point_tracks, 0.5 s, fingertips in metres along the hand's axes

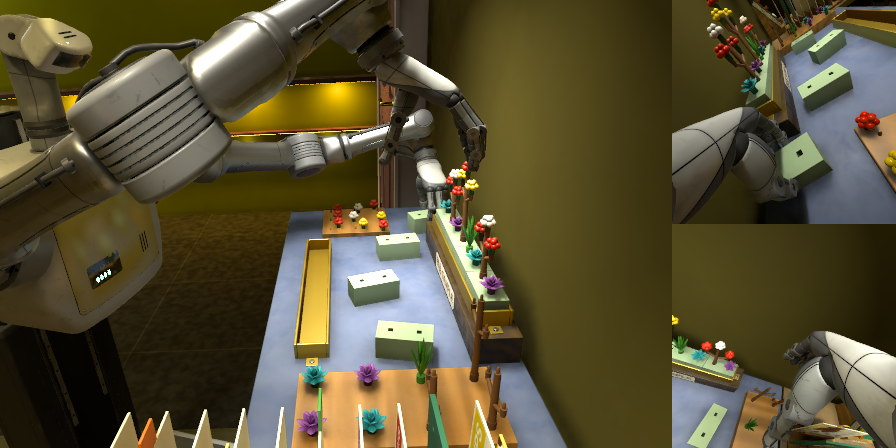R 132 -96 683, 4 91 42, 96 7 -26, 104, tips 9 -10 133, 25 112 135, 7 113 135, -11 113 131. L 260 -30 1344, 5 91 42, -25 -39 88, 46, tips 13 -18 134, 26 -81 135, 7 -81 135, -11 -44 64. Base. Camera 586, -5 -91 -42
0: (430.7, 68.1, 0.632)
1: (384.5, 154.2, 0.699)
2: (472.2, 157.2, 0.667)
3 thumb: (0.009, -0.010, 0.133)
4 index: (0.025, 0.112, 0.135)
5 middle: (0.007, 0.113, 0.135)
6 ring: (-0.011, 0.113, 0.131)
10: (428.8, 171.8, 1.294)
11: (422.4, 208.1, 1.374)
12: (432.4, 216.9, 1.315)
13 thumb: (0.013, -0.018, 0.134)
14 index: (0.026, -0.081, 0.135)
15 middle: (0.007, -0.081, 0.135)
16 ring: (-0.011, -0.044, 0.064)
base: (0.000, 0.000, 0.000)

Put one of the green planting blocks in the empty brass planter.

0: (430.5, 68.1, 0.632)
1: (384.4, 154.1, 0.699)
2: (472.1, 157.1, 0.667)
10: (426.4, 164.3, 1.279)
11: (420.9, 202.3, 1.352)
12: (429.2, 209.0, 1.307)
13 thumb: (0.015, -0.035, 0.131)
14 index: (0.025, -0.072, 0.134)
15 middle: (0.006, -0.072, 0.133)
16 ring: (-0.011, -0.046, 0.060)
